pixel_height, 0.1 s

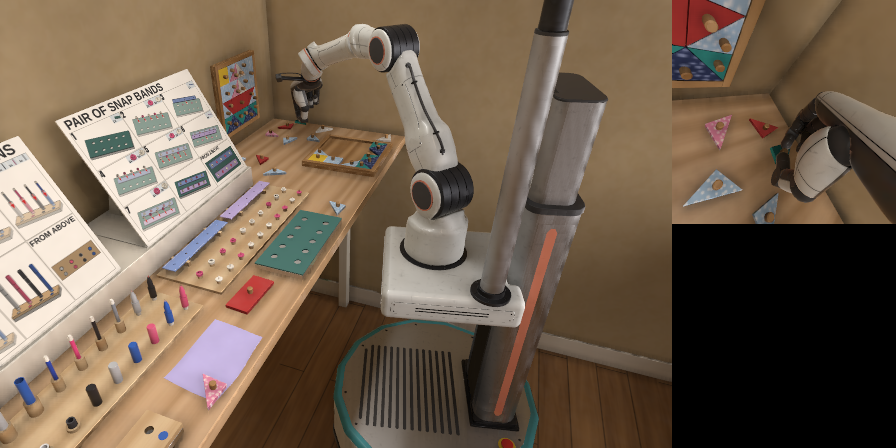R -129 597 1634, -1 100 5, -27 -5 96, 0, tips 24 51 154, 26 81 157, 9 62 99, -14 58 88, -31 57 80. Base. Camera 640, 0 54 84, 100 0 0

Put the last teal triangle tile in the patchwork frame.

R307118057500498500500t500501499i500498499m500500500r500500500l500499500
